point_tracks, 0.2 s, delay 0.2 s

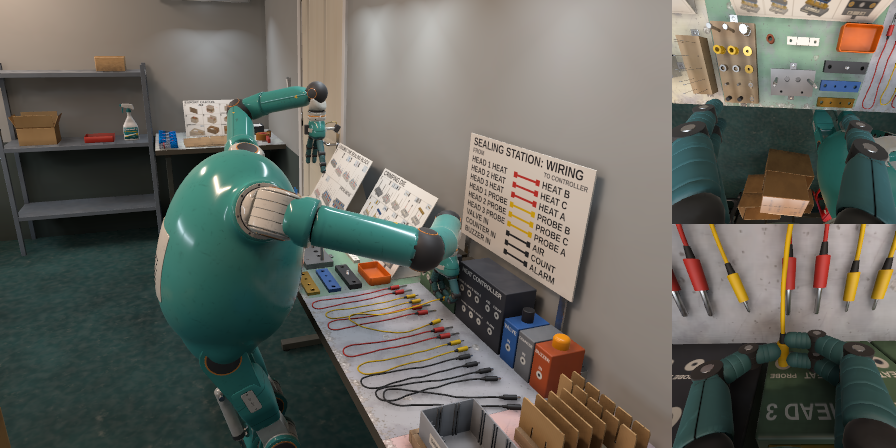R 311 217 1447, 5 93 35, -34 -32 88, 3, tips 0 -12 129, 12 8 131, -12 9 131. L -65 -205 1725, -1 94 34, 31 33 -89, 126, tips 0 75 145, 12 -74 147, -12 -74 147. Base. Camera 733, 1 -94 -34
0: (445.5, 261.0, 1.405)
1: (446.5, 301.1, 1.437)
2: (442.1, 297.4, 1.458)
3: (0.000, -0.012, 0.129)
4: (0.012, 0.008, 0.131)
5: (-0.012, 0.009, 0.131)
10: (315.9, 127.2, 1.684)
11: (322.1, 167.6, 1.659)
12: (310.3, 158.1, 1.790)
13: (0.000, 0.075, 0.145)
14: (0.012, -0.074, 0.147)
15: (-0.012, -0.074, 0.147)
base: (0.000, 0.000, 0.000)

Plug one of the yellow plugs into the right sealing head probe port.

0: (449.0, 259.6, 1.406)
1: (450.0, 299.3, 1.440)
2: (446.2, 296.1, 1.458)
3: (0.000, 0.005, 0.117)
4: (0.012, -0.006, 0.122)
5: (-0.012, -0.005, 0.121)
10: (316.2, 127.3, 1.685)
11: (322.5, 167.8, 1.660)
12: (310.6, 158.3, 1.791)
